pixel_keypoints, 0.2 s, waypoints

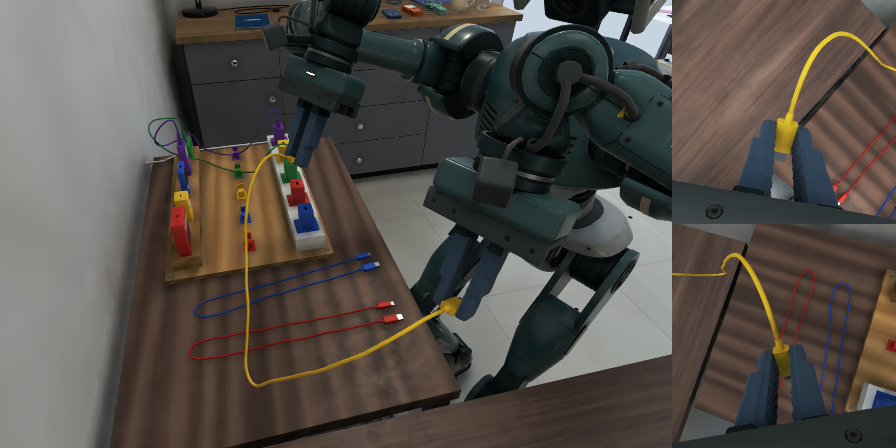R -52 -95 603, -34 90 29, -69 -44 57, 11. L 113 70 410, -25 88 39, -69 -45 57, 15. Base. Camera 614, 0 -79 -62

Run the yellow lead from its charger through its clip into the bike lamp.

R490267500466400505457392495 L671434500610601490628618510 B500498497
